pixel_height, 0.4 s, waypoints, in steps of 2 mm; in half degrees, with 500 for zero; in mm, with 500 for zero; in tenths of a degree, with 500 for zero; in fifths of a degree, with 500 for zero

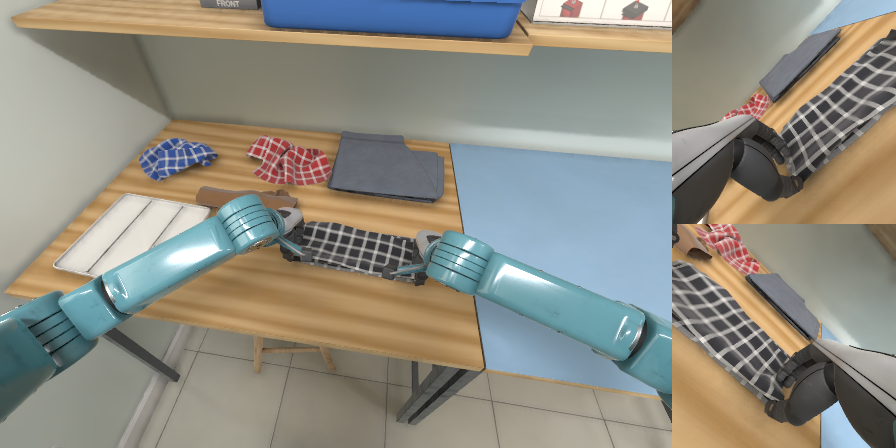R 167 523 333, 0 100 2, 19 -2 98, 30, tips 15 24 124, 21 69 125, 4 70 125. L -92 521 389, 0 100 2, -20 2 -98, 30, tips 15 -24 125, 21 -70 125, 4 -69 125. Base. Head 9 49. Camera 1331, 0 75 66, 100 0 0

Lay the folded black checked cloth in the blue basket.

R419256417499500500501t500500500i500500500m500500500 L293234417500500499501t500500500i500500500m500500500 B500500500
